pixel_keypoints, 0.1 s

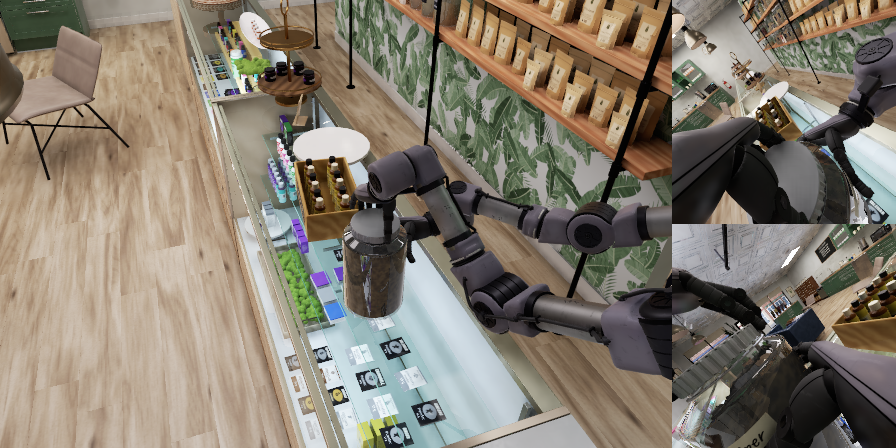R 112 63 1302, -57 69 -44, -81 -36 47, 96, tips 16 -31 112, 28 123 113, 5 122 116, -17 119 113, -42 111 97. L 101 -3 1227, 1 79 61, 18 60 -78, 96, tips 17 14 122, 26 -105 124, 5 -109 123, -16 -105 122, -39 -100 104. Base. Camera 1969, -2 -79 -62

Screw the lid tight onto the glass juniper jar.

R569491495565556494525530493t499503501i506493504m499492503r494498501l500500500 L545434504545521506542478502t499470502i499518503m500508501r500504501l500499500
